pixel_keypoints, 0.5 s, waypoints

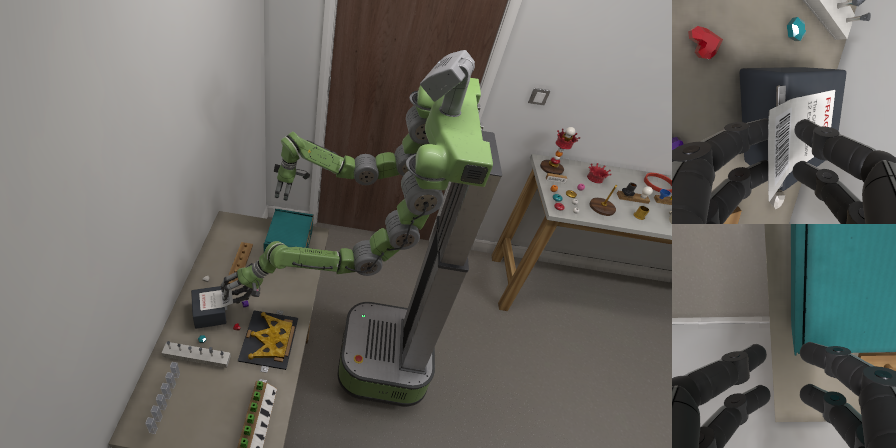R -220 -127 1972, -23 69 69, -12 68 -73, 25, tips 18 -21 146, 18 20 147, -18 20 146, -18 -19 146. L -381 251 1689, -74 59 32, -62 -43 -66, 14, tips 19 15 146, 18 -15 146, -18 -15 146, -18 15 146. Base. Camera 2294, 9 -72 -69

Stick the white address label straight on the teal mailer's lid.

R451420500447449498445456503i500500500m500501500r500499500 L416575497390601500395604496t500498501i500503500m500503500r500497500 B500499500
